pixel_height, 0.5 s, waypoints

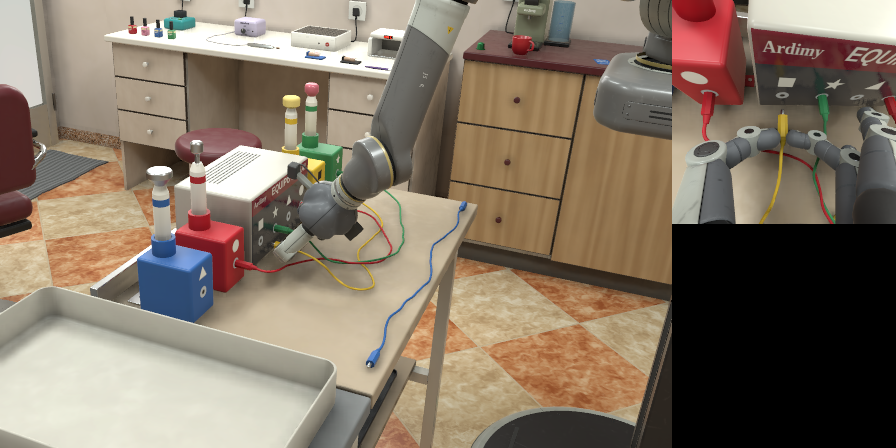R -59 604 1195, -54 76 37, 44 -12 89, 6, tips 0 -17 158, 30 102 173, 0 13 160, -30 97 175. Camera 651, 2 42 91, 100 -5 0

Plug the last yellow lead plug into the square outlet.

R279243047500500500494t500511493i500493503m500484491r500498501
